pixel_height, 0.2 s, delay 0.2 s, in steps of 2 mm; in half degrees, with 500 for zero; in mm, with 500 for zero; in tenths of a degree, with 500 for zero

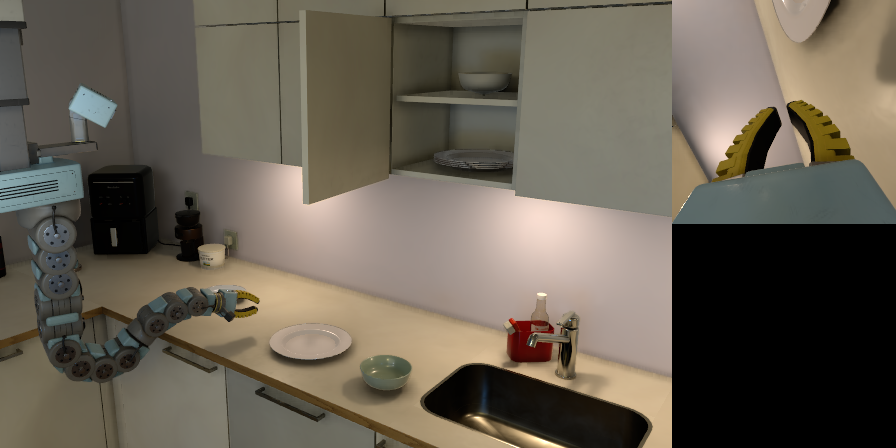R -270 796 1962, 79 28 55, -21 96 -19, 13. Base. Camera 1789, 0 26 97, 100 1 0

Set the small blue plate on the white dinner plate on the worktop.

R236299493494480507503
